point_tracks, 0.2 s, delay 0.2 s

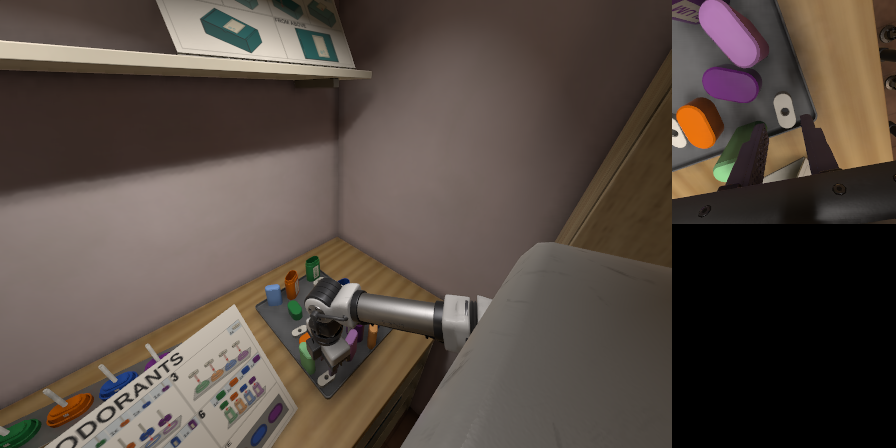R -20 338 547, 0 86 51, 57 42 -70, 33. Base. Head -42 31. Camera 650, 0 -86 -51
0: (326.0, 331.4, 0.486)
1: (321.2, 352.3, 0.566)
2: (333.1, 371.1, 0.528)
base: (0.000, 0.000, 0.000)
head: (-0.740, 0.534)

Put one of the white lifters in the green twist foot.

0: (326.5, 347.2, 0.516)
1: (322.0, 364.9, 0.596)
2: (333.2, 383.6, 0.558)
